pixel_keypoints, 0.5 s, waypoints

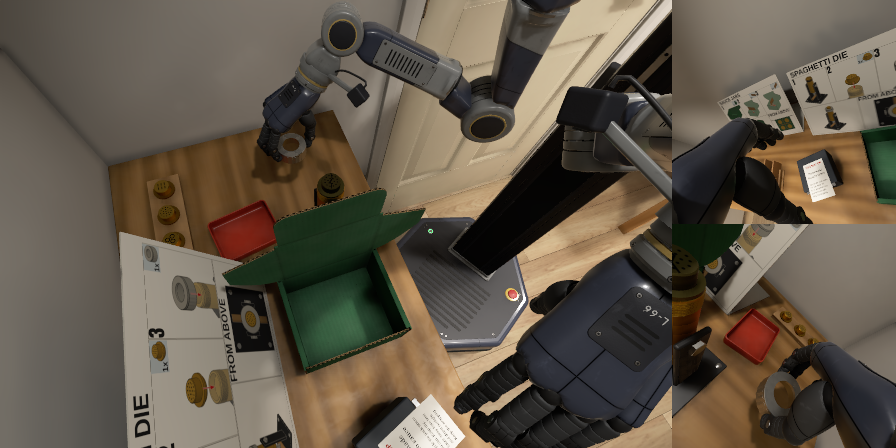R -88 -154 725, -4 44 90, -86 44 -25, 51, tips 20 14 125, 23 80 125, 6 80 125, -10 43 56, -22 42 51. L 150 113 318, -4 43 90, 68 -65 34, 96, tips 15 12 123, 21 -106 124, 4 -106 125, -13 -107 122, -28 -104 102. Base. Camera 716, 4 -43 -90

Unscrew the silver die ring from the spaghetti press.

R446354643462400620440415627t500525495i499487498m500487497r500500500l500500500 L766656500 B500500500
